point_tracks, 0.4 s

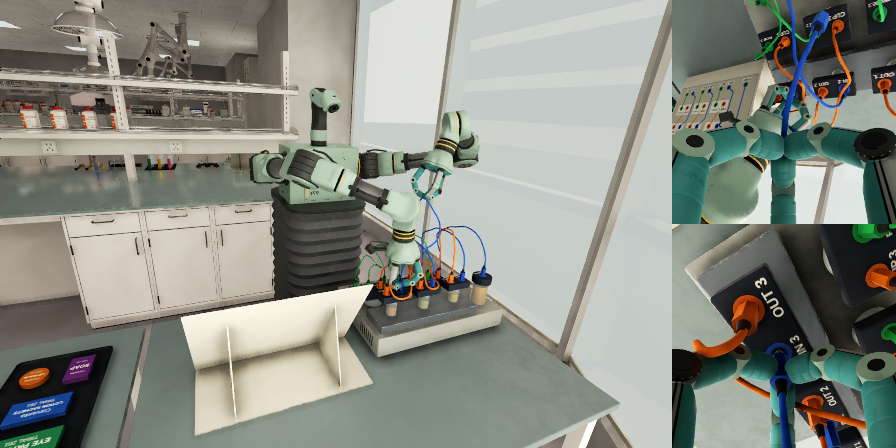R 186 177 949, 2 92 40, 59 -33 73, 7, tips 0 -14 132, 8 5 133, -11 5 132. L 265 -78 996, -39 92 8, 74 26 62, 0, tips 0 8 133, 7 -4 133, -6 -4 134. Base. Camera 658, 4 -94 -33
0: (401.8, 247.3, 0.901)
1: (397.1, 286.4, 0.939)
2: (401.4, 281.9, 0.959)
3: (0.000, -0.014, 0.132)
4: (0.008, 0.005, 0.133)
5: (-0.011, 0.005, 0.132)
10: (438.6, 160.5, 0.987)
11: (424.3, 198.4, 1.002)
12: (420.5, 196.3, 0.990)
13: (0.000, 0.008, 0.133)
14: (0.007, -0.004, 0.133)
15: (-0.006, -0.004, 0.134)
base: (0.000, 0.000, 0.000)

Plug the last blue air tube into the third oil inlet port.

0: (401.7, 248.3, 0.902)
1: (397.0, 287.1, 0.940)
2: (401.0, 283.0, 0.959)
3: (0.000, 0.003, 0.120)
4: (-0.014, -0.008, 0.111)
5: (0.012, -0.007, 0.111)
10: (438.8, 160.6, 0.986)
11: (425.7, 199.2, 1.006)
12: (419.3, 195.8, 0.985)
13: (0.000, -0.010, 0.119)
14: (-0.015, 0.009, 0.111)
15: (0.015, 0.009, 0.111)
